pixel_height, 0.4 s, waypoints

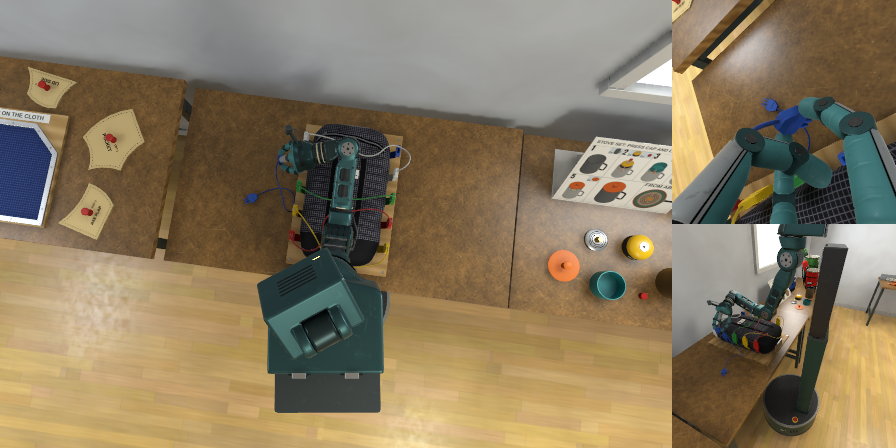R -188 1295 362, -70 71 9, 70 65 30, 36, tips 0 29 106, 21 12 156, -21 12 157. Base. Camera 1524, -1 99 12, 100 1 0

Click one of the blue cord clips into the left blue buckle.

R300154216471531514485i481489492m519488492 B500500500
